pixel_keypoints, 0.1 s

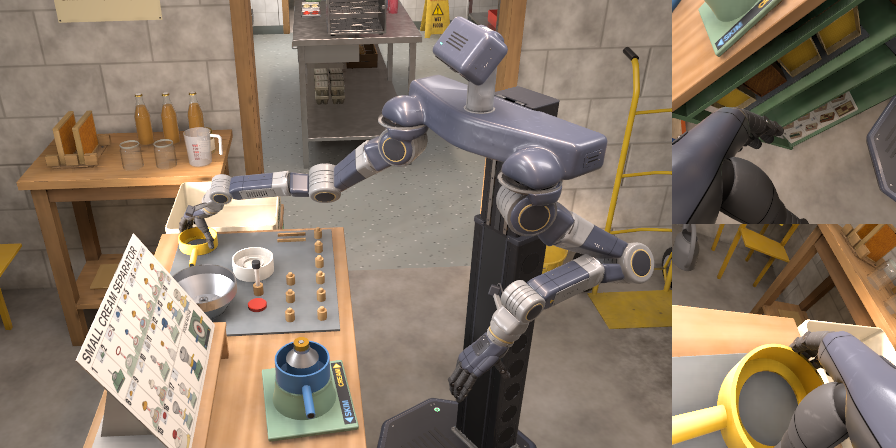R -433 46 2088, -2 86 51, -79 -33 52, 96, tips 16 -16 120, 21 113 120, 4 112 122, -12 109 120, -29 104 102. L 323 352 1491, 25 81 53, 96 -29 0, 96, tips 15 12 123, 21 -106 124, 4 -106 125, -13 -107 121, -28 -104 102. Base. Camera 1093, -2 -87 -49

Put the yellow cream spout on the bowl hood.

R358467497374526497349507497t498508501i499491503m501493501r501496501l500500500 L635676500r500500500 B500500500
